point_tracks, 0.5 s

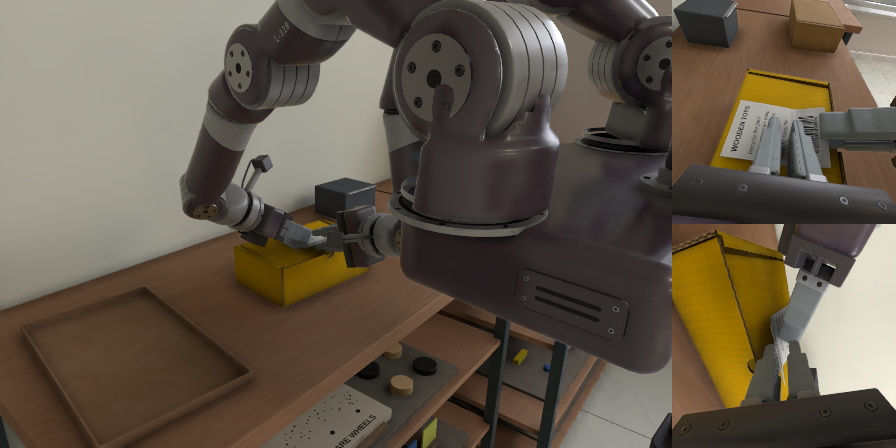R -23 26 913, -66 5 75, -22 -97 -12, 14. L -67 17 941, 62 29 73, 68 27 -68, 14. Base. Camera 428, 0 -94 -34
0: (369.3, 234.9, 0.823)
1: (324.4, 246.4, 0.915)
2: (320.3, 228.0, 0.911)
10: (251.5, 213.0, 0.853)
11: (304.9, 235.0, 0.930)
12: (293.4, 229.8, 0.953)
base: (0.000, 0.000, 0.000)

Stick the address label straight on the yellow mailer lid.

0: (392.7, 229.9, 0.801)
1: (344.9, 245.3, 0.894)
2: (339.7, 222.9, 0.890)
10: (252.1, 216.1, 0.854)
11: (309.0, 240.3, 0.923)
12: (290.0, 231.6, 0.961)
